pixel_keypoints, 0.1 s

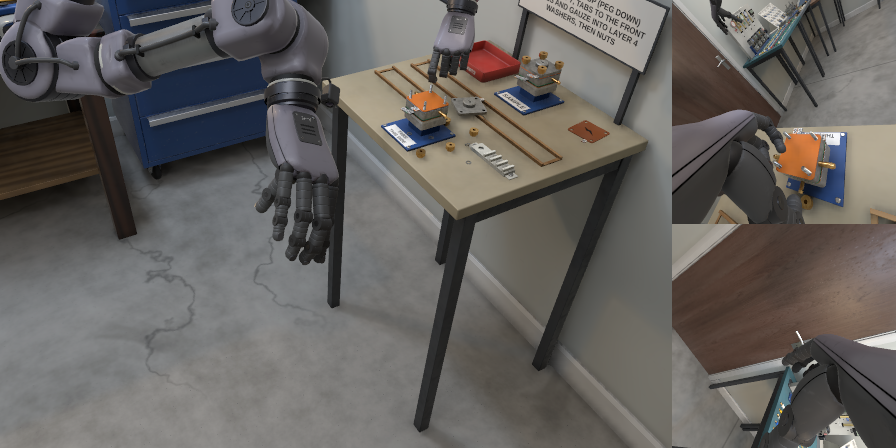R -58 4 757, -38 87 31, 56 49 -67, 96, tips 15 -12 123, 26 105 124, 5 106 125, -16 106 122, -40 102 103. L 230 -321 1401, -3 75 66, 33 -62 72, 32, tips 15 -12 114, 24 -76 110, 5 -43 75, -11 -40 66, -27 -38 60. Base. Camera 797, 3 -75 -66

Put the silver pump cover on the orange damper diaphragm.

R488366500427469500477541500t500500500 L615199507607270505609284508t500490495i500503499m500500500r500500500l500500500 B500500500
